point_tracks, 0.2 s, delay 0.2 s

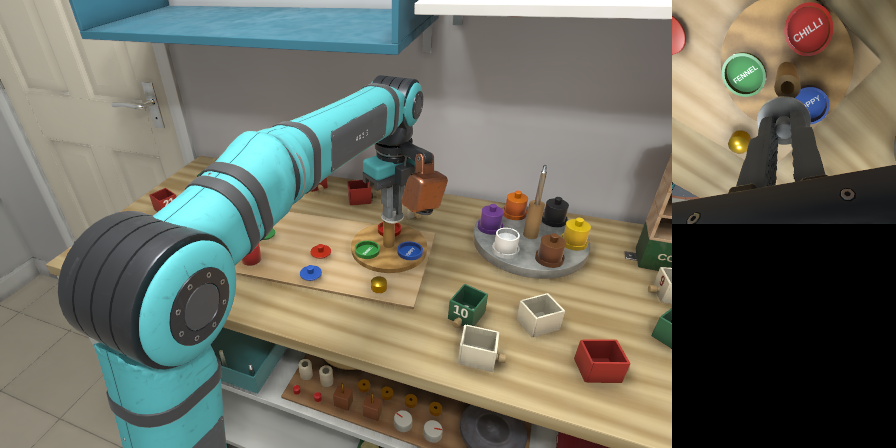R 114 -29 944, 5 82 56, 84 -34 42, 13. Camera 641, -6 -82 -57
0: (392.4, 154.6, 0.877)
1: (384.9, 211.2, 0.937)
2: (397.9, 205.8, 0.951)

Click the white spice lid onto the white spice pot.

0: (460.4, 153.4, 0.861)
1: (451.3, 210.0, 0.925)
2: (458.8, 206.6, 0.933)
